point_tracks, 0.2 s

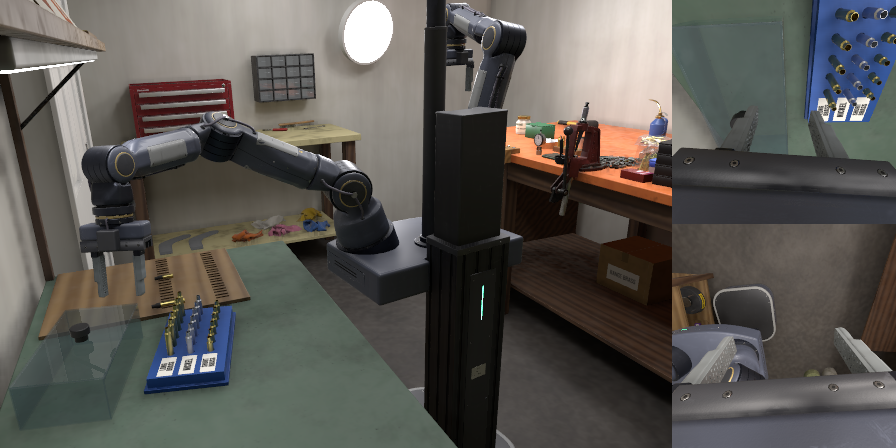R 382 -438 1719, 4 95 31, 87 -18 45, 110. L -388 118 960, 4 99 13, 100 -4 0, 56. Base. Camera 547, -4 -95 -31
0: (454.2, 48.8, 1.681)
1: (437.2, 89.2, 1.690)
2: (468.3, 86.4, 1.748)
10: (114.2, 222.3, 0.944)
11: (141.8, 287.1, 0.961)
12: (99.7, 289.0, 0.960)
base: (0.000, 0.000, 0.000)

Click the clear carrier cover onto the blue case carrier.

0: (454.3, 48.8, 1.682)
1: (437.2, 89.2, 1.690)
2: (468.4, 86.5, 1.748)
10: (103.2, 228.6, 0.937)
11: (114.6, 299.1, 0.922)
12: (79.7, 294.2, 0.946)
